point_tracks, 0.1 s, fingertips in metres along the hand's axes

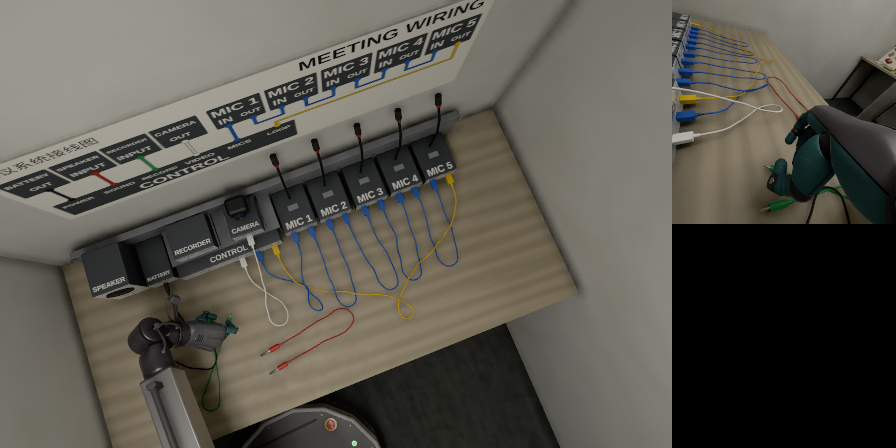R -309 257 1301, 10 -15 98, 93 37 -4, 9, tips 17 28 104, 18 68 105, 6 36 86, -9 31 78, -18 32 70. Base. Camera 1404, 0 -18 -98
0: (205.0, 334.7, 1.183)
1: (216.2, 316.0, 1.301)
2: (226.0, 320.0, 1.300)
3 thumb: (0.017, 0.028, 0.104)
4 index: (0.018, 0.068, 0.105)
5 middle: (0.006, 0.036, 0.086)
6 ring: (-0.009, 0.031, 0.078)
7 little: (-0.018, 0.032, 0.070)
base: (0.000, 0.000, 0.000)

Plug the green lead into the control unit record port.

0: (201.9, 341.6, 1.210)
1: (215.8, 323.4, 1.328)
2: (224.8, 328.6, 1.326)
5 middle: (0.006, 0.036, 0.087)
7 little: (-0.018, 0.032, 0.071)
